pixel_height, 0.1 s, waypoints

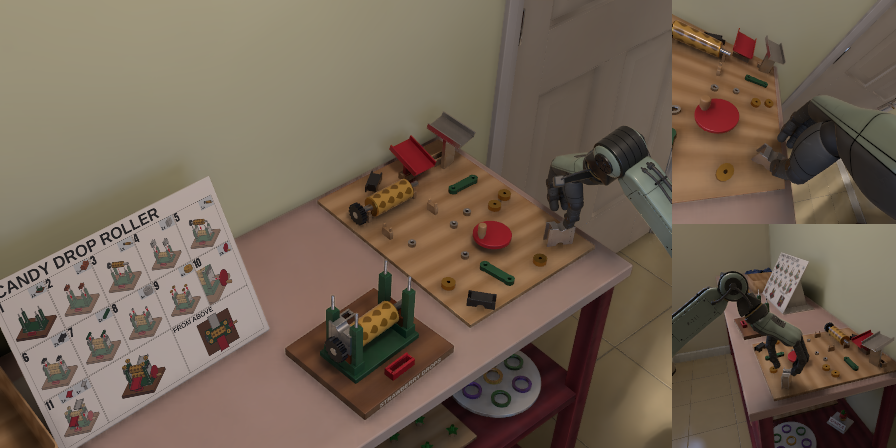R 435 1271 1499, 0 100 0, -19 0 98, 33, tips 19 30 149, 28 82 150, 5 83 150, -16 83 145. Base. Camera 1358, 0 66 75, 100 0 0

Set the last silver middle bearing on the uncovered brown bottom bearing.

R562213081501499500501t500500500m500500500r499500500 B501500500
